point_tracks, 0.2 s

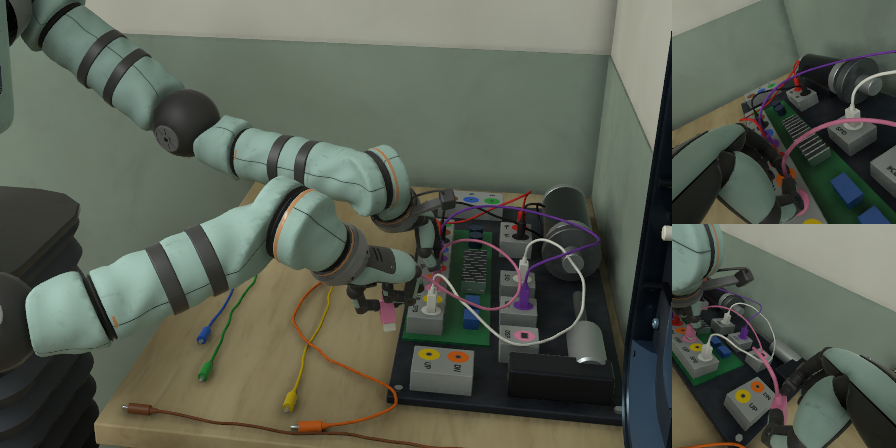R 59 93 1056, 6 68 73, 98 -17 8, 5, tips 14 24 92, 15 47 94, 5 37 53. L 141 59 1299, 38 87 31, -16 39 -91, 0, tips 15 -30 90, 16 -47 92, 5 -36 62. Base. Camera 1484, 1 -92 -40
0: (386.6, 234.1, 0.969)
1: (377.2, 308.9, 1.055)
2: (399.6, 304.9, 1.057)
3: (0.014, 0.024, 0.092)
4: (0.015, 0.047, 0.094)
5: (0.005, 0.037, 0.053)
10: (406.8, 188.3, 1.262)
11: (437.6, 269.1, 1.290)
12: (438.5, 262.7, 1.308)
13: (0.015, -0.030, 0.090)
14: (0.016, -0.047, 0.092)
15: (0.005, -0.036, 0.062)
base: (0.000, 0.000, 0.000)

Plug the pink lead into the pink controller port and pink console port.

0: (386.6, 234.1, 0.969)
1: (379.7, 308.4, 1.056)
2: (397.3, 305.2, 1.057)
3: (0.017, 0.045, 0.079)
4: (0.021, 0.025, 0.077)
10: (405.2, 190.6, 1.262)
11: (436.0, 271.2, 1.290)
12: (436.9, 264.9, 1.308)
13: (0.015, -0.030, 0.091)
14: (0.015, -0.049, 0.092)
15: (0.005, -0.036, 0.063)
